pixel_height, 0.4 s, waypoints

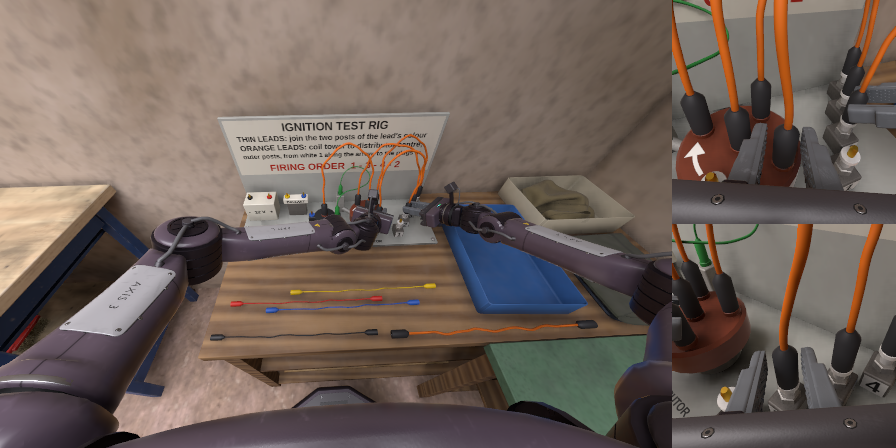R 255 542 562, -62 42 66, 73 0 68, 29. L 140 522 526, 36 42 83, 92 0 -39, 29. Base. Head -3 48. Camera 646, 0 75 66, 100 0 0

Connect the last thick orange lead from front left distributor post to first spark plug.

R443221123 L372220143 B500500500
